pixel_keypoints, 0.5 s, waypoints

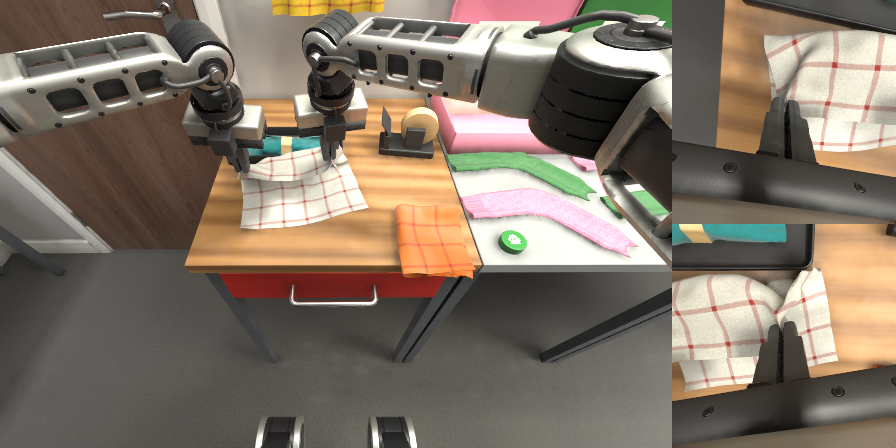R -13 -137 567, -4 45 89, 97 -18 14, 3. L -173 -109 545, -5 45 89, 100 6 2, 3. Base. Head 0 52. Camera 1250, 0 -62 -79

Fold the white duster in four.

R501349519493421513502420512 L395371512420443506404443505
